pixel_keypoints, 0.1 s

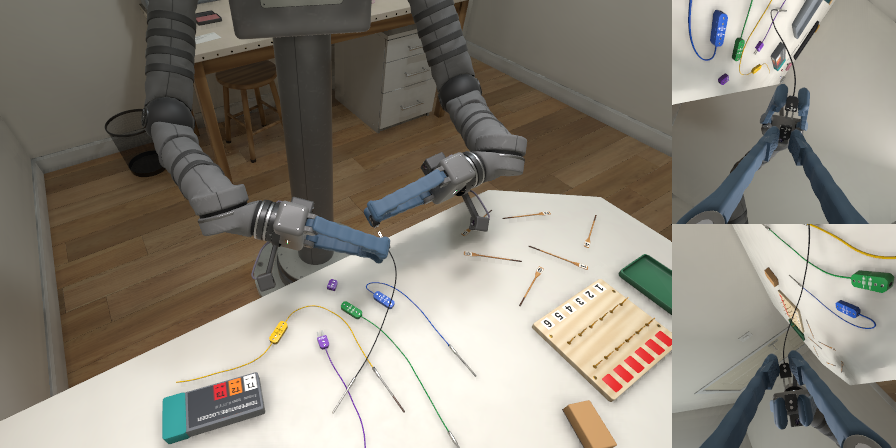R 66 40 610, 97 25 2, -9 30 95, 14. L 65 -18 631, -89 41 -21, 9 -30 -95, 15. Camera 1381, -1 -69 -72

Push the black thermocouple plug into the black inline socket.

R467508500542533511540538489 L600441500541480510538487488
